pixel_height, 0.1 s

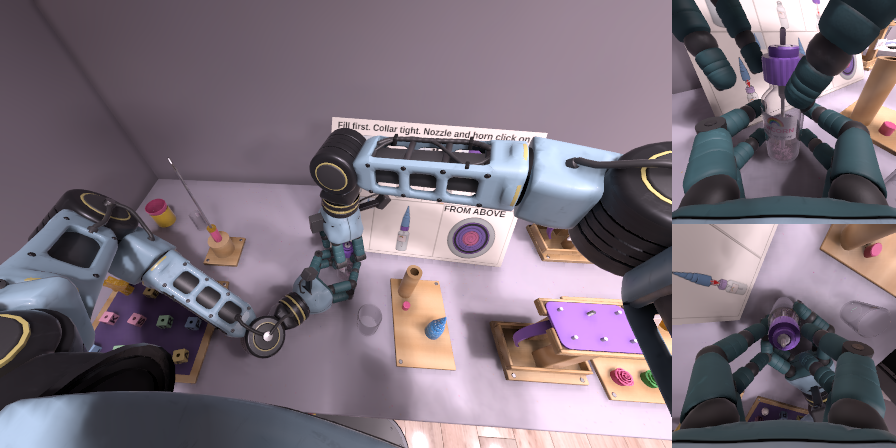R 8 449 284, 1 100 0, 38 -1 -93, 36, tips 19 -26 131, 19 25 131, -19 25 130, -19 -26 130. L 22 512 288, 68 15 72, 73 0 -68, 33, tips 18 24 131, 19 -25 131, -19 -26 131, -19 25 130. Base. Head 17 52. Camera 559, 0 79 62, 100 0 0

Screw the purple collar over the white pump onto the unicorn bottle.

R339252110500454500488t500502500i500496499m500496499r500504499 L345264045500500500485t500480493i501532487m501533485r501468485 B500500500
